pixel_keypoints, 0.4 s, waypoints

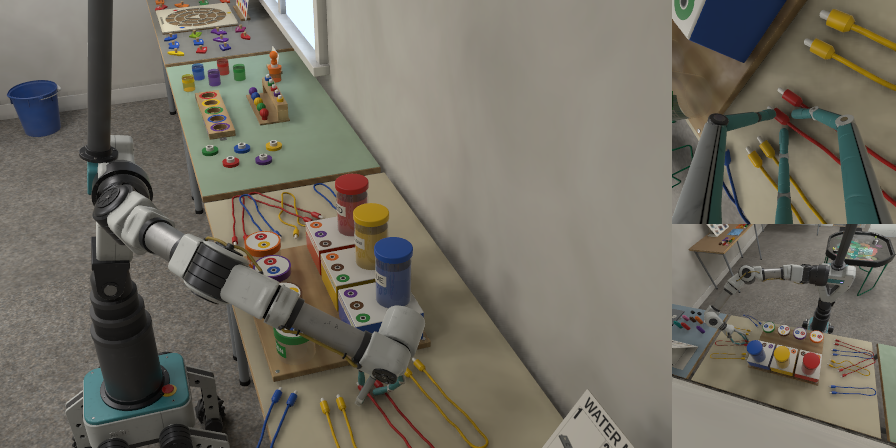R 67 363 1670, -19 56 81, 46 78 -43, 28, tips 0 -21 200, 18 10 200, -17 10 200. Base. Camera 1224, -3 -84 -54

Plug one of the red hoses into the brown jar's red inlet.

R540713504523733503532757505t500504499i496498499m504498499 B500500500
